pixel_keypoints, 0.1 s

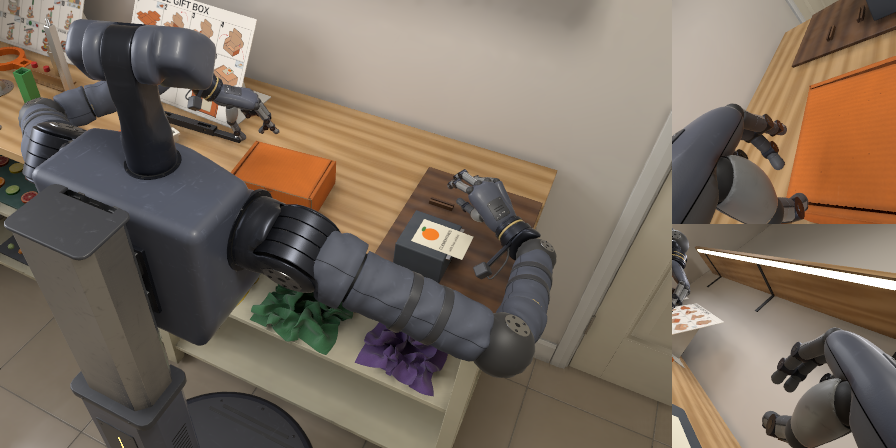R 259 -65 1286, -35 -24 90, -37 -85 -37, 27, tips 15 26 125, 24 68 125, 6 68 126, -10 40 66, -22 39 60. L -201 -222 1477, 18 68 71, -97 23 2, 49, tips 15 -20 124, 23 -102 126, 6 -66 125, -10 -40 66, -22 -39 60. Base. Camera 1815, 2 -71 -70

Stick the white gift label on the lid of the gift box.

R668512486635498486629466480t500500500i500501500r500500500l500500500 L402301500404367500430358500t500497500i500498500m500505500r500500499l501500499 B500500500
